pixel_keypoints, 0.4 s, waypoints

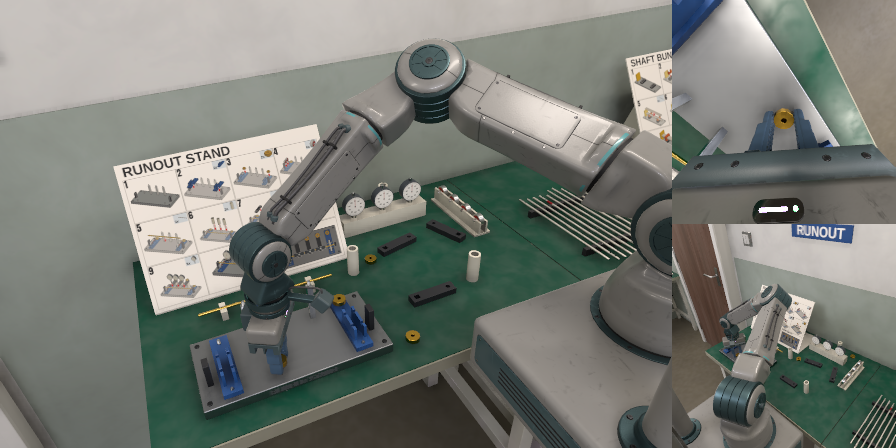R -95 226 823, 5 83 55, -13 55 -82, 25. Base. Camera 668, -6 -83 -55

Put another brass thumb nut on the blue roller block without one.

R431610492442684480439698504 B500500500
